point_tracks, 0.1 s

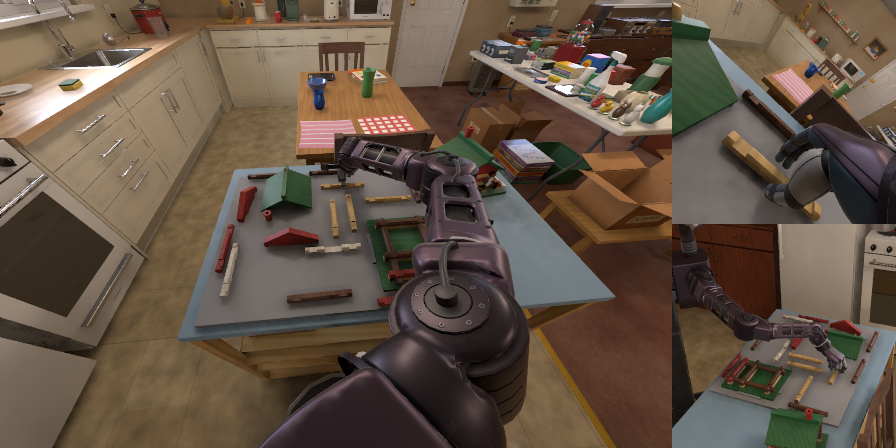R 23 -146 789, 0 66 76, -9 -75 65, 27, tips 13 20 105, 20 59 106, 6 59 105, -8 34 56, -18 33 50. Base. Head -45 49. Camera 1358, 0 -65 -76
0: (342.4, 151.0, 0.699)
1: (342.3, 185.9, 0.774)
2: (340.8, 177.5, 0.805)
3: (0.013, 0.020, 0.105)
4: (0.020, 0.059, 0.106)
5: (0.006, 0.059, 0.105)
6: (-0.008, 0.034, 0.056)
7: (-0.018, 0.033, 0.050)
base: (0.000, 0.000, 0.000)
head: (-0.781, 0.856)

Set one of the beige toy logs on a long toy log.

0: (342.2, 153.0, 0.704)
1: (342.0, 187.4, 0.779)
2: (340.6, 179.0, 0.810)
6: (-0.008, 0.034, 0.055)
7: (-0.017, 0.033, 0.051)
